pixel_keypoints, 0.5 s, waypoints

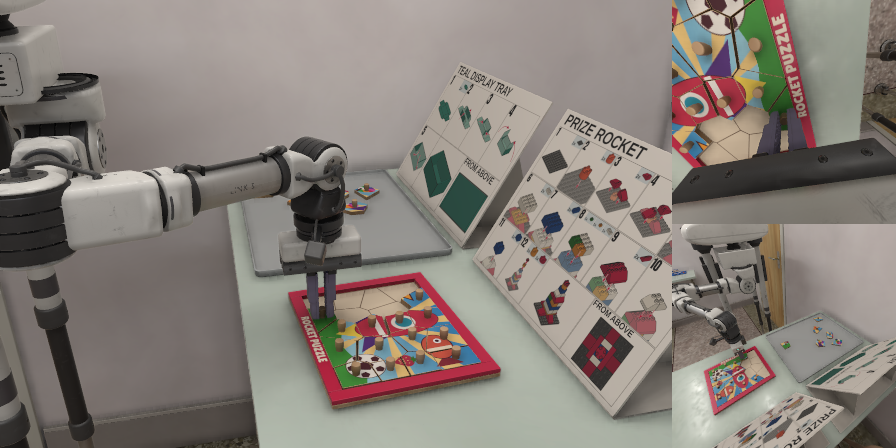R -21 125 939, 2 92 40, -98 10 -17, 11. Base. Camera 526, -2 -91 -41

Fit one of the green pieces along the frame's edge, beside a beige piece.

R482515498499622500471628497 B500500500
